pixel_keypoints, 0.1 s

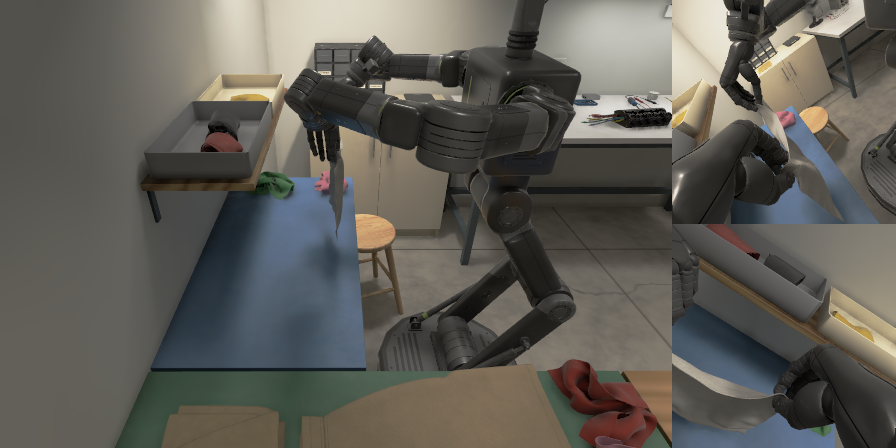R -15 -267 1150, -7 92 39, -100 -5 -8, 0, tips 16 42 123, 21 55 125, 4 50 125, -13 48 122, -28 50 109. L -5 -159 986, 13 78 61, -7 62 -78, 0, tips 15 -43 123, 21 -55 126, 4 -54 125, -13 -49 122, -28 -51 109. Base. Camera 1538, 0 -84 -55

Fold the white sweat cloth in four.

R498289503498357502491356502t501510496i500494498m500497498r500500500l500500500 L491330500498404501498398501t501489496i499509497m500501499r500500500l500500500
